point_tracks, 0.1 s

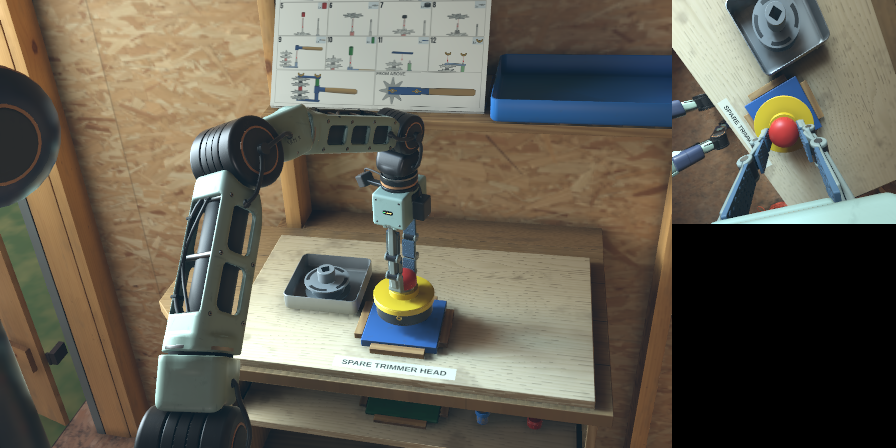R 121 88 1368, 8 85 52, 49 -49 72, 45. Camera 940, -8 -85 -52
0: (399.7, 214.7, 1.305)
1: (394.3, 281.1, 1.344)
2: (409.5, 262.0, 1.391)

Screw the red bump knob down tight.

0: (400.1, 214.8, 1.304)
1: (390.3, 277.1, 1.355)
2: (414.3, 266.0, 1.379)
